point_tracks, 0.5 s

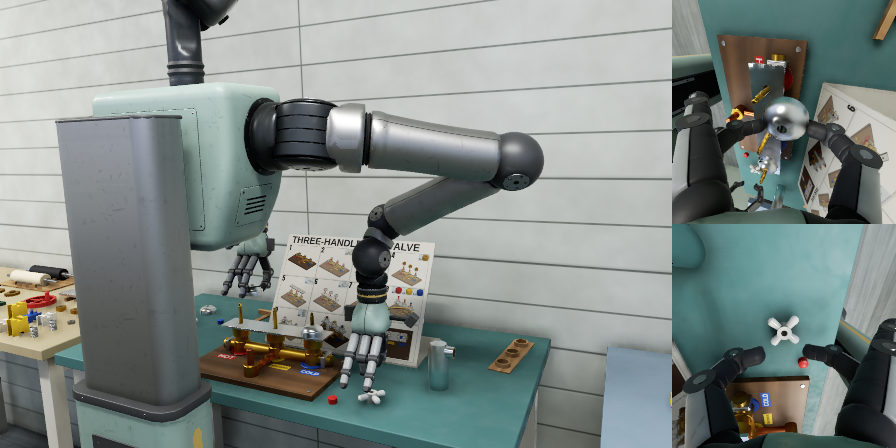R 75 297 1113, 2 99 12, -39 12 -91, 39, tips 0 -29 129, 23 102 130, 0 27 130, -23 103 129. L -206 167 1384, -3 100 -6, 46 7 88, 42, tips 0 32 134, 23 -87 141, 0 -28 134, -23 -78 145. Base. Camera 545, -4 -99 -17
0: (371.2, 312.0, 1.099)
1: (376.8, 364.7, 1.140)
2: (367.3, 375.3, 1.086)
3: (0.000, -0.029, 0.129)
4: (0.023, 0.102, 0.130)
5: (0.000, 0.027, 0.130)
6: (-0.023, 0.103, 0.129)
10: (254.8, 241.6, 1.392)
11: (260.3, 289.0, 1.412)
12: (245.5, 289.9, 1.357)
13: (0.000, 0.032, 0.134)
14: (0.023, -0.087, 0.141)
15: (0.000, -0.028, 0.134)
16: (-0.023, -0.078, 0.145)
base: (0.000, 0.000, 0.000)

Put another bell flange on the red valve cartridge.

0: (371.2, 312.1, 1.098)
1: (376.9, 364.8, 1.140)
2: (367.4, 375.4, 1.086)
4: (0.023, 0.103, 0.129)
10: (247.9, 244.3, 1.371)
11: (252.2, 292.3, 1.385)
12: (240.7, 293.4, 1.344)
13: (0.000, 0.019, 0.130)
15: (0.000, -0.005, 0.120)
